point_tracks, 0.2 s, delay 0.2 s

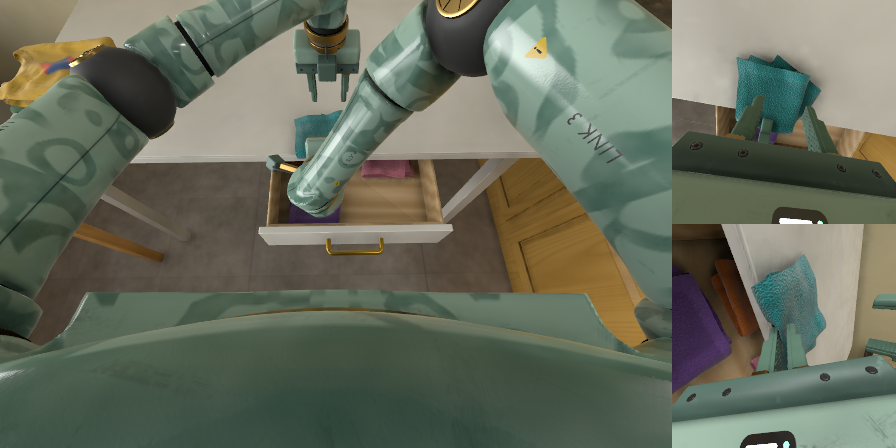R -31 -170 586, 1 -55 84, -2 -84 -55, 9. L -15 -274 529, 0 26 97, 100 0 0, 50. Base. Head 0 69. Camera 1292, 0 -36 -93
0: (318.4, 169.1, 0.486)
1: (322.0, 156.2, 0.594)
2: (321.4, 143.9, 0.578)
10: (325.8, 38.1, 0.413)
11: (344.6, 93.1, 0.529)
12: (311.3, 93.1, 0.529)
base: (0.000, 0.000, 0.000)
head: (0.002, 1.200)

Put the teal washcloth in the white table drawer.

0: (318.5, 169.4, 0.486)
1: (322.0, 155.4, 0.593)
2: (321.5, 144.6, 0.579)
10: (342.8, 57.5, 0.458)
11: (356.7, 103.7, 0.575)
12: (326.0, 103.5, 0.575)
